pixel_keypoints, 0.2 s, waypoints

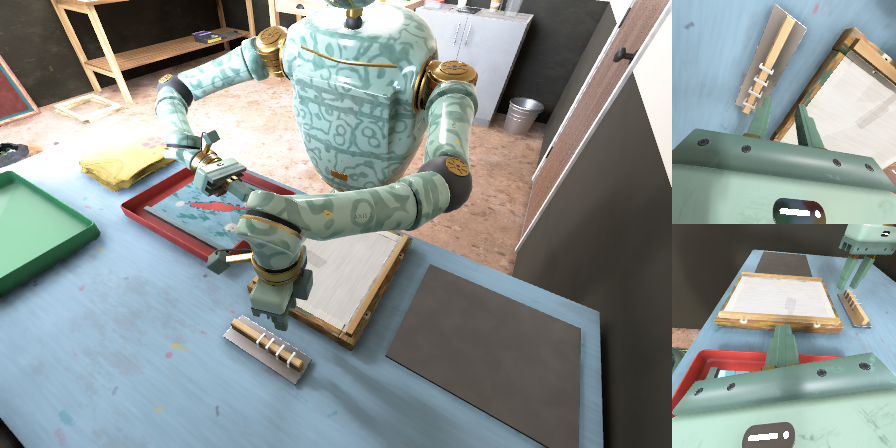R -183 -51 702, 80 60 -10, -39 38 -83, 0. L -85 150 533, -4 72 69, 23 -67 71, 33. Base. Camera 1349, 3 -73 -68

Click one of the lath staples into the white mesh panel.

R377418500 L420581474438628475420667478 B500500500
